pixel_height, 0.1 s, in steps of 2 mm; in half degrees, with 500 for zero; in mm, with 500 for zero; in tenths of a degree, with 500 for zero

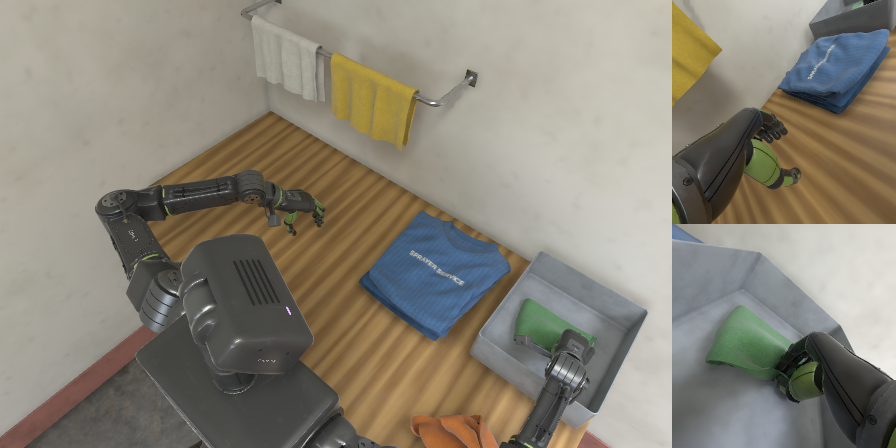R 560 1093 500, 15 97 18, 64 -24 73, 4, tips 15 39 122, 21 58 124, 4 59 124, -12 57 122, -27 58 109. L -82 949 792, 8 100 3, -91 9 -40, 56, tips 15 -11 124, 21 -83 126, 4 -83 125, -12 -83 122, -28 -85 109. Base. Camera 1924, 0 76 65, 100 0 0

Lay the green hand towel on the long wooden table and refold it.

R558351415500500500496t501508498i500495499m500498499r500498499l500499500 L305226487t500500500i500499500m500500500r500500500l500499500 B500500500
